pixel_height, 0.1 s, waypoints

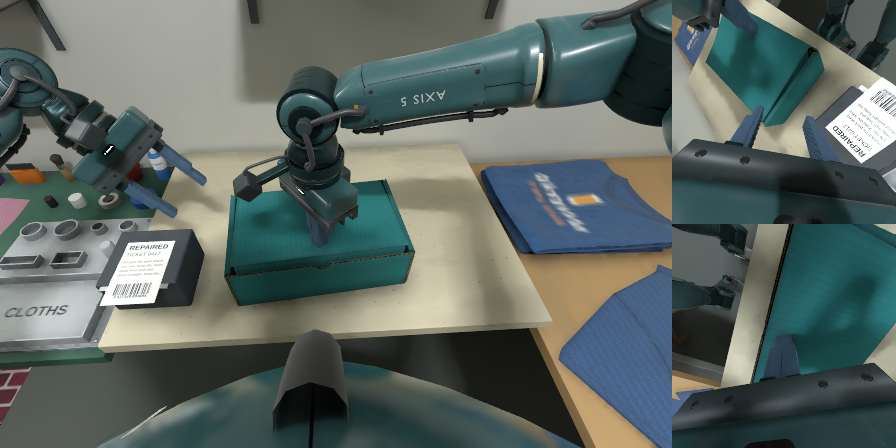R -25 376 313, 0 100 0, -63 0 77, 0. L -230 334 363, 61 79 -1, -70 53 -49, 56. Base. Head -3 48. Camera 497, 0 74 67, 100 0 0

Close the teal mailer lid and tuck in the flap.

R319238117500500500504 L182192164 B500500500 E500498
